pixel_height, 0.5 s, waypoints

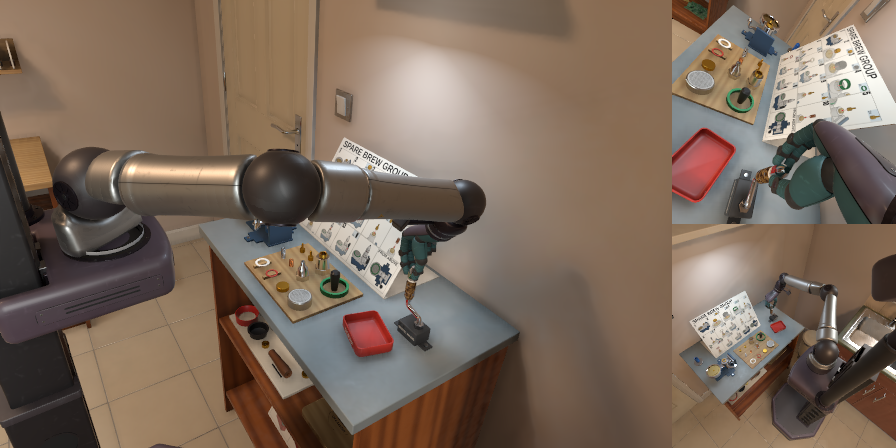R 195 555 791, 3 100 -6, -30 6 95, 11, tips 17 33 124, 24 58 125, 6 60 125, -10 43 56, -22 42 51. Base. Camera 713, 3 49 87, 100 -6 0

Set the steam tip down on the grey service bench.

R412270159500381502489t496507498i500498499m500497499r500500500l500500500 B500500500
